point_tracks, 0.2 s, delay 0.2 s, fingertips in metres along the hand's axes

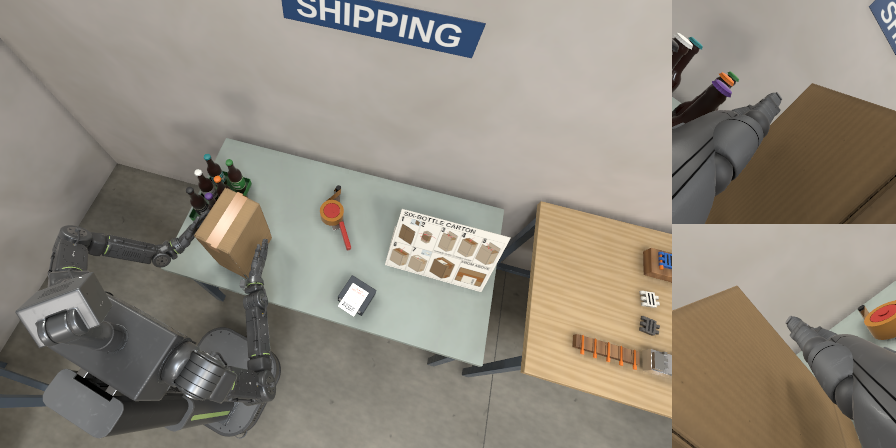R -344 109 1488, -70 -57 43, 70 -65 30, 25, tips 47 87 62, 22 121 81, 3 129 86, -15 122 82, -34 103 72. L -490 35 1504, 100 5 -4, -6 95 -32, 26, tips 47 -87 62, 22 -121 81, 4 -129 85, -14 -120 84, -33 -101 74. Base. Camera 2370, 0 -40 -91
0: (264.4, 271.1, 1.436)
1: (240.2, 255.5, 1.481)
2: (249.2, 247.7, 1.494)
3 thumb: (0.047, 0.087, 0.062)
4 index: (0.022, 0.121, 0.081)
5 middle: (0.003, 0.129, 0.086)
6 ring: (-0.015, 0.122, 0.082)
7 little: (-0.034, 0.103, 0.072)
10: (177.4, 230.5, 1.509)
11: (207.0, 237.8, 1.497)
12: (208.9, 226.5, 1.512)
13 thumb: (0.047, -0.087, 0.062)
14 index: (0.022, -0.121, 0.081)
15 middle: (0.004, -0.129, 0.085)
16 ring: (-0.014, -0.120, 0.084)
17 little: (-0.033, -0.101, 0.074)
base: (0.000, 0.000, 0.000)

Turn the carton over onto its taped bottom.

0: (260.1, 276.2, 1.467)
1: (234.5, 259.6, 1.493)
2: (243.2, 251.3, 1.504)
3 thumb: (0.047, 0.088, 0.062)
4 index: (0.023, 0.120, 0.082)
6 ring: (-0.015, 0.121, 0.081)
10: (177.8, 237.8, 1.529)
11: (206.2, 246.4, 1.514)
12: (208.9, 235.4, 1.530)
13 thumb: (0.046, -0.087, 0.062)
14 index: (0.022, -0.122, 0.080)
16 ring: (-0.015, -0.123, 0.081)
17 little: (-0.033, -0.103, 0.072)
base: (0.000, 0.000, -0.001)
